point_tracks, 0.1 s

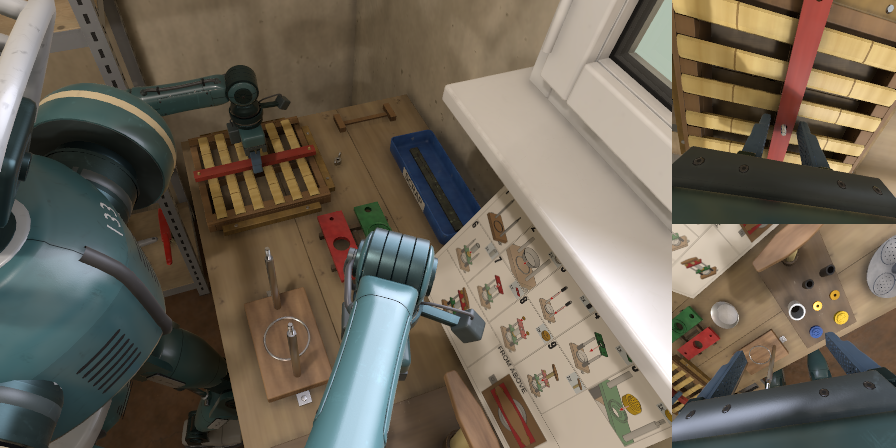R 50 164 594, -1 60 80, -2 80 -60, 110. L -187 -146 1107, -1 60 80, 32 76 -56, 38. Base. Camera 845, 1 -60 -80
0: (384.3, 311.1, 0.498)
1: (373.7, 307.5, 0.633)
2: (376.6, 409.1, 0.555)
10: (246.9, 119.4, 1.011)
11: (257.0, 168.3, 1.090)
12: (251.3, 151.1, 1.123)
base: (0.000, 0.000, 0.000)

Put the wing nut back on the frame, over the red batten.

10: (246.0, 112.6, 0.996)
11: (256.3, 162.5, 1.076)
12: (250.6, 145.3, 1.109)
